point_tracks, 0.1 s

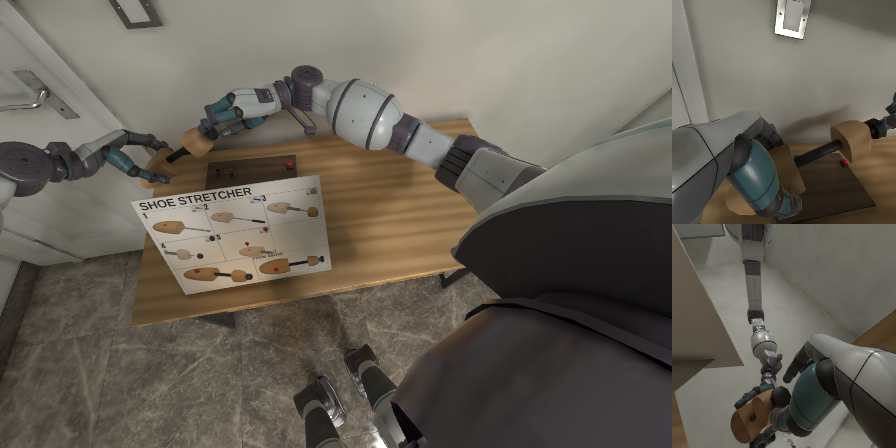R -291 -229 624, -88 37 30, -26 15 -95, 29, tips 22 24 153, 22 93 155, 9 55 93. L -460 -159 687, 63 23 74, 20 87 -45, 74, tips 21 -11 153, 30 -104 155, 6 -107 154. Base. Camera 748, 0 -46 -89
0: (253.7, 102.9, 0.588)
1: (221.9, 130.3, 0.648)
2: (207.5, 126.3, 0.601)
3: (0.022, 0.024, 0.153)
4: (0.022, 0.093, 0.155)
5: (0.009, 0.055, 0.093)
10: (104.1, 142.3, 0.598)
11: (160.6, 177.2, 0.666)
12: (164.0, 150.1, 0.708)
13: (0.021, -0.011, 0.153)
14: (0.030, -0.104, 0.155)
15: (0.006, -0.107, 0.154)
base: (0.000, 0.000, 0.000)

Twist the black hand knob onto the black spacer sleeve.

0: (253.6, 102.0, 0.586)
1: (219.0, 125.1, 0.643)
2: (211.1, 131.4, 0.603)
5: (0.009, 0.055, 0.092)
10: (103.5, 142.3, 0.597)
11: (160.5, 174.9, 0.668)
12: (163.4, 151.9, 0.703)
13: (0.025, -0.051, 0.145)
14: (0.029, -0.078, 0.151)
15: (0.007, -0.092, 0.152)
